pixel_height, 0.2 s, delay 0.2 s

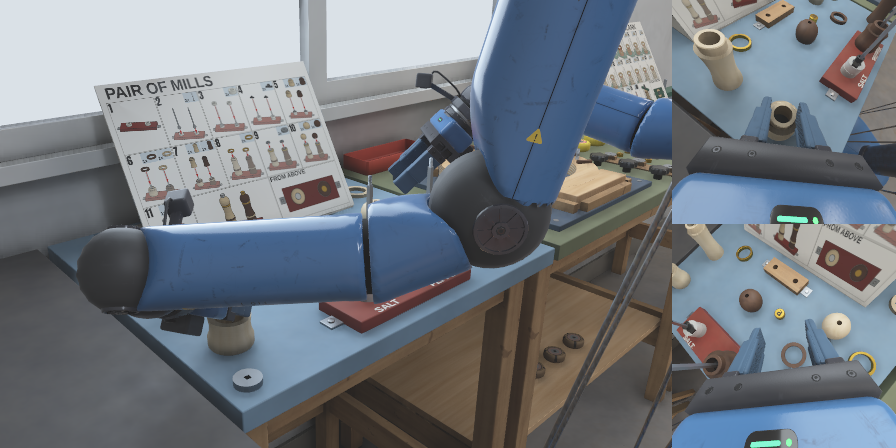R 107 316 984, -71 71 -3, -4 0 100, 57. L -132 373 671, 25 57 78, 95 0 -31, 35. Base. Camera 422, 0 38 93, 100 0 0

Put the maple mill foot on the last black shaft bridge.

R394174105501508500500 L226300049500500500465 B500500500
